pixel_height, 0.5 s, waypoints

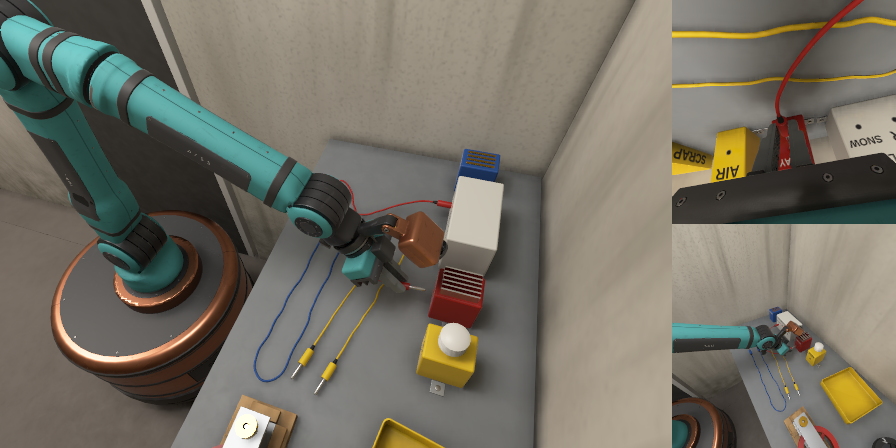R 83 648 358, 60 77 -21, 32 0 95, 13. Camera 702, -4 79 61, 100 5 0

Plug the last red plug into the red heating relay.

R401281055504500510487
